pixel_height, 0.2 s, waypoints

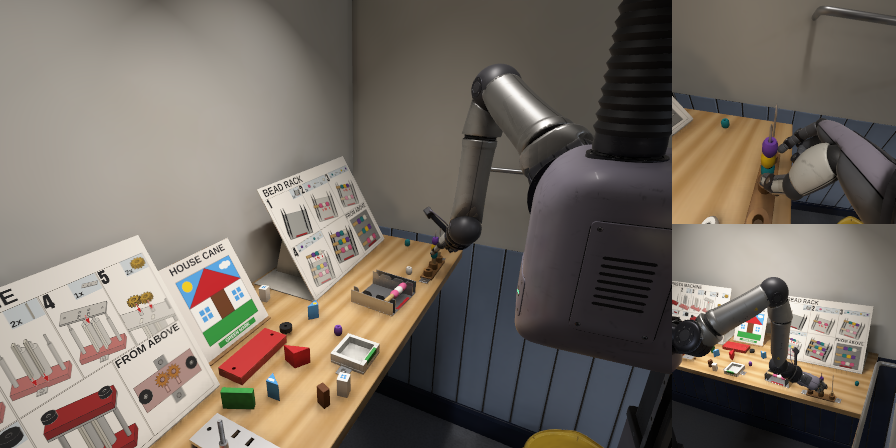R 267 455 966, -42 76 50, 74 -3 67, 20, tips 12 17 104, 13 62 105, 5 36 62, -8 34 55. Base. Camera 522, -1 36 93, 100 2 0

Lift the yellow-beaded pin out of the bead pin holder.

R439254051527488531501t501499500i500500500m500500500r500500499 B500500500
